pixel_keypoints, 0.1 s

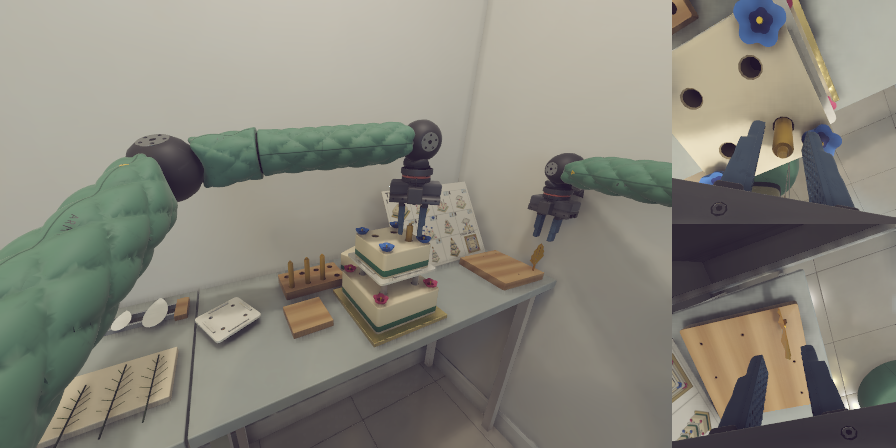R 660 36 791, 0 94 35, 34 33 -88, 30. L 183 15 615, 0 94 35, 97 9 -24, 34. Base. Head 4 20. Camera 466, 0 -94 -35

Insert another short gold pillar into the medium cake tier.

R717460500 L579418485585494485562491486 B500500500
